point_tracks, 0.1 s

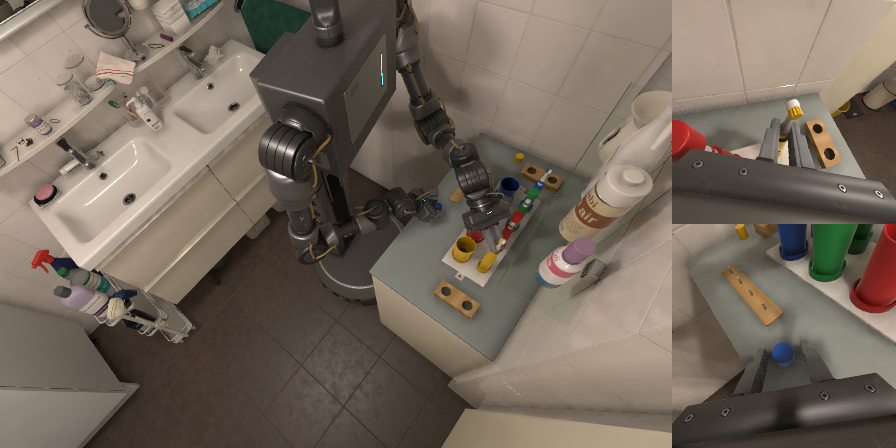R 359 -60 1193, 78 4 63, 35 80 -48, 46. L 446 63 936, 40 90 17, -91 41 -6, 13. Base. Camera 1093, -16 -46 -88
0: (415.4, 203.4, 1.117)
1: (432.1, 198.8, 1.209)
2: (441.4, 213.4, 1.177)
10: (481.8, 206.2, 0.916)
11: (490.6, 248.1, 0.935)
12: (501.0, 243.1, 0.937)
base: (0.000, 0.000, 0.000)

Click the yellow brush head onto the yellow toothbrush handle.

0: (415.1, 203.0, 1.118)
1: (431.8, 198.5, 1.209)
2: (441.1, 213.1, 1.177)
10: (481.4, 205.5, 0.915)
11: (492.4, 246.4, 0.935)
12: (498.7, 243.4, 0.936)
